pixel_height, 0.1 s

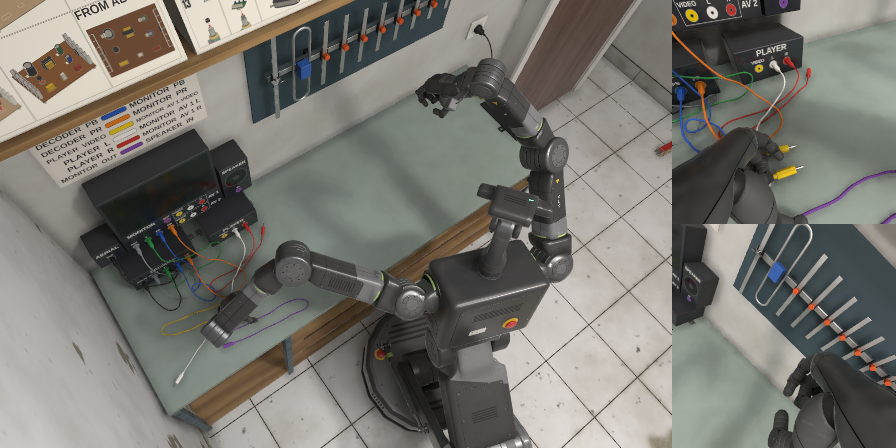R 322 1075 888, 0 100 0, -71 0 70, 8, tips 18 31 106, 18 64 108, 7 43 74, -10 40 66, -22 39 60. L -177 1582 480, 51 85 10, 44 -16 -89, 47, tips 15 -4 123, 15 -90 124, 7 -43 74, -10 -40 66, -21 -40 59. Base. Camera 1604, 6 89 45, 100 -6 0

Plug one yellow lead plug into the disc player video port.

R430109529500500500501t500500500i500500500m500500500r500500500l500500500 L247303021500500500498t501499498i500503496m500499500r500500500l500500500 B500500500
